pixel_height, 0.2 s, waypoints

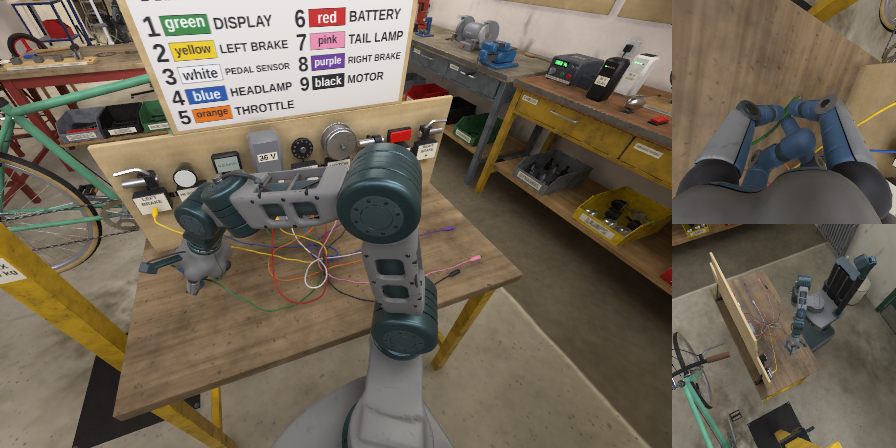R -309 537 388, -38 91 16, 13 -12 99, 2, tips 0 -12 158, 22 0 158, 0 8 155, 23 0 98. Base. Head -27 43. Camera 672, 0 69 73, 100 0 0

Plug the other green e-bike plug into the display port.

R208265149499518507499t500504498i498500499m500495497r500500500 B500500500 E501500
